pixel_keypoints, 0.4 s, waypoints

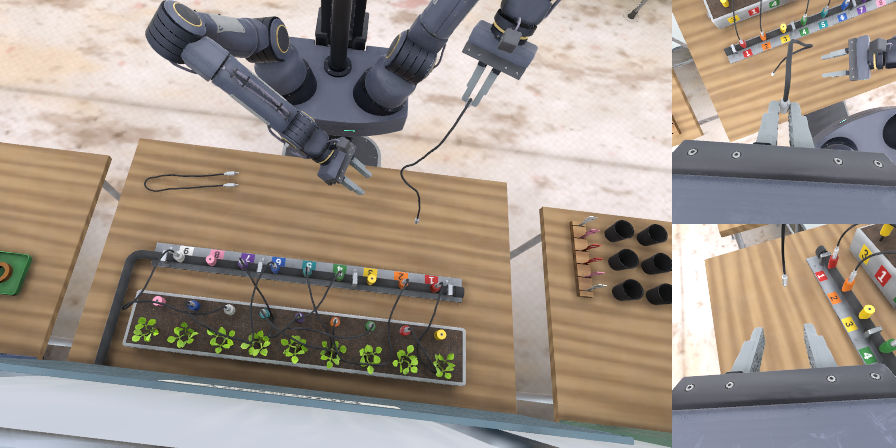R 70 -109 1055, 70 49 51, -36 87 -34, 44. L 263 -245 778, -24 62 75, -85 -50 14, 11. Base. Camera 1957, 5 -35 -94

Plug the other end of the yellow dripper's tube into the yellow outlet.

R536437583571465560560493562 L669219500630306499640312501 B500500500
